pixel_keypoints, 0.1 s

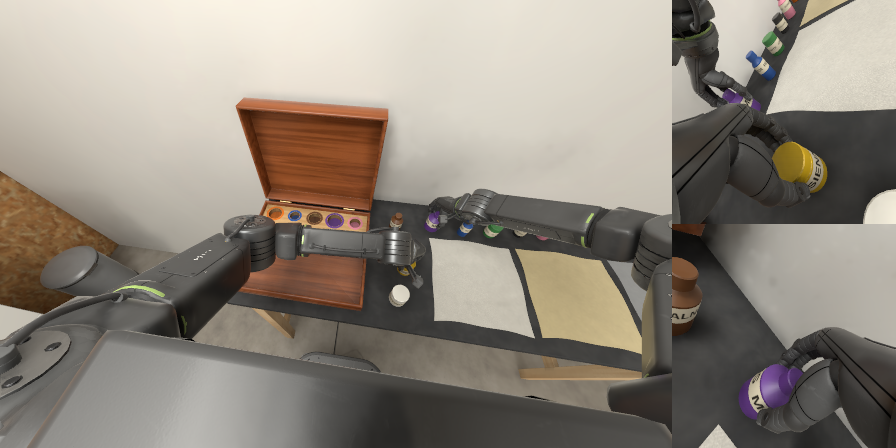R 326 -18 735, 0 57 82, -12 -82 56, 42, tips 13 9 105, 20 64 105, 5 64 105, -8 34 55, -18 33 50. L 208 111 646, 0 57 82, -80 49 -34, 39, tips 13 -11 105, 20 -63 105, 5 -62 105, -8 -34 55, -18 -33 50. Base. Head 8 55. Camera 1479, 0 -57 -82

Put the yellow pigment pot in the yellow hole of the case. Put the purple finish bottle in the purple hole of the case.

R613453500600499507595482494t501520497i499492499m500493498r500500497l501500498 L584525500565562505575550496t501488498i500505499m500503499r500500497l501500498
